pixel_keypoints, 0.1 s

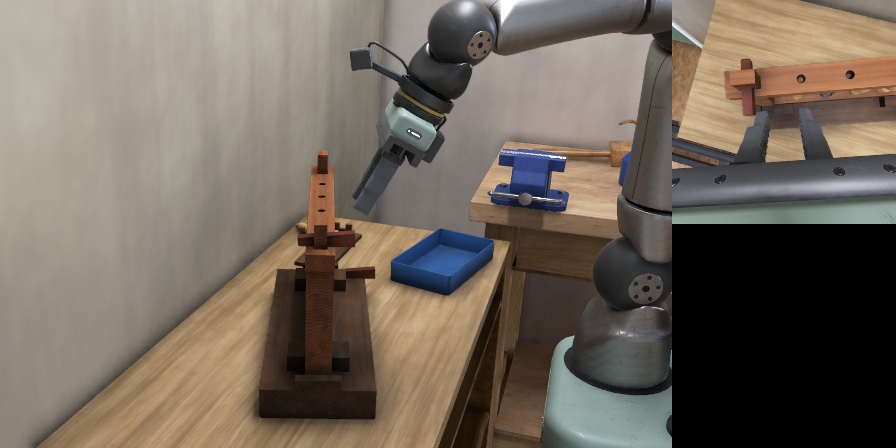R 35 -32 958, -48 82 30, -1 -35 94, 30. Base. Camera 568, 2 -94 -34

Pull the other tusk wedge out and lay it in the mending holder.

R577340465525481466523461467
